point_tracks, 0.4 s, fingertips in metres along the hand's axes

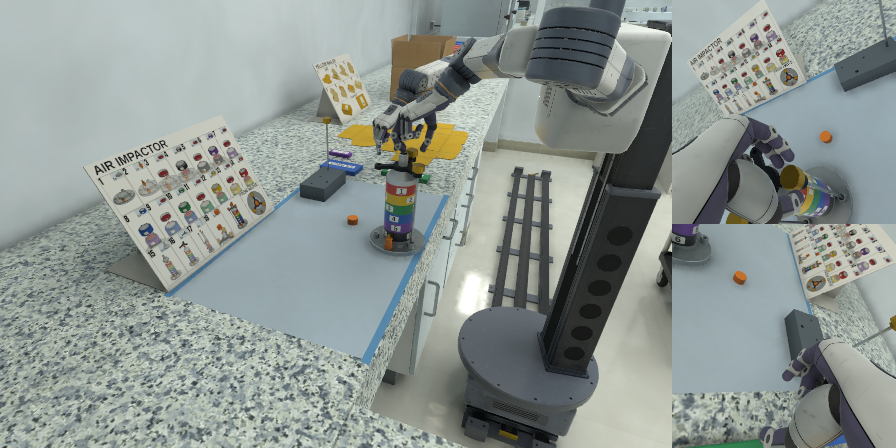R 168 -243 1346, 0 87 49, -82 28 -50, 37, tips 15 11 125, 15 82 125, 6 44 74, -10 40 66, -21 39 60. L 185 -185 991, 1 86 50, 99 5 -10, 31, tips 15 -24 124, 24 -70 125, 7 -71 126, -10 -40 66, -21 -39 60. Base. Camera 567, 0 -87 -49
0: (389.0, 110.9, 1.287)
1: (393.3, 146.3, 1.360)
2: (380.1, 149.7, 1.332)
3 thumb: (0.015, 0.011, 0.125)
4 index: (0.015, 0.082, 0.125)
5 middle: (0.006, 0.044, 0.074)
6 ring: (-0.010, 0.040, 0.066)
7 little: (-0.021, 0.039, 0.060)
10: (417.1, 94.0, 0.931)
11: (423.3, 145.7, 0.988)
12: (401.6, 145.0, 0.994)
13 thumb: (0.015, -0.024, 0.124)
14 index: (0.024, -0.070, 0.125)
15 middle: (0.007, -0.071, 0.126)
16 ring: (-0.010, -0.040, 0.066)
17 little: (-0.021, -0.039, 0.060)
base: (0.000, 0.000, 0.000)

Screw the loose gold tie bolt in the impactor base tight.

0: (388.9, 110.9, 1.288)
1: (393.3, 146.3, 1.361)
2: (380.0, 149.7, 1.332)
6 ring: (-0.010, 0.040, 0.065)
7 little: (-0.022, 0.039, 0.059)
10: (416.4, 93.8, 0.932)
11: (418.6, 142.8, 1.006)
12: (405.0, 147.7, 0.976)
